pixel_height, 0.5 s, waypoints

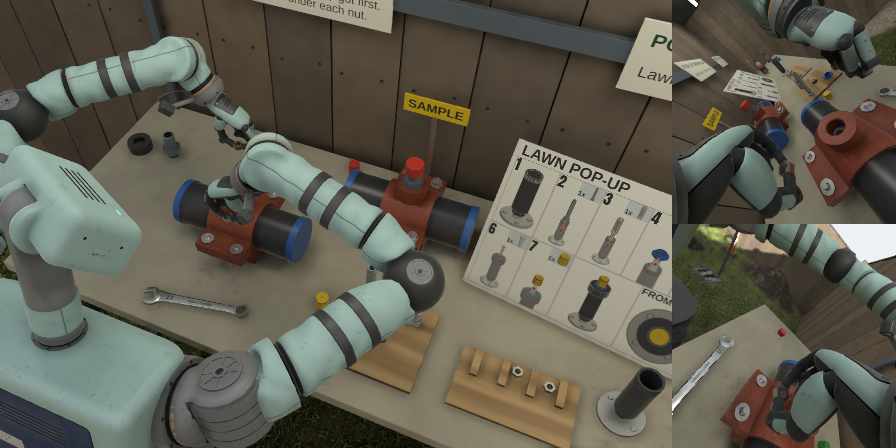R -199 851 713, 0 100 0, -88 0 47, 6, tips 15 26 90, 15 51 92, 6 37 54. L -194 836 881, 1 100 0, -95 1 31, 6, tips 15 -26 90, 15 -51 91, 5 -37 53. Base. Camera 1018, 0 77 63, 100 1 0

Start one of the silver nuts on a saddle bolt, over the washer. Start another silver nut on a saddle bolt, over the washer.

R229218167500500500494t500507497i502492495m500501499 L240147182500500500494t501493497i501507497m500500500 B502509500
